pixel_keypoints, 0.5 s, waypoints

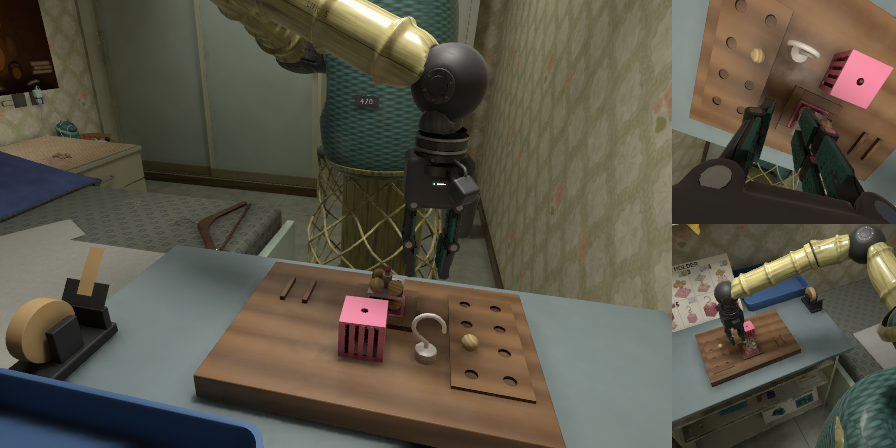R 125 47 577, -2 91 42, -99 -6 8, 32. Camera 417, 2 -91 -41

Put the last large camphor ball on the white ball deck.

R653497447659629435618613465
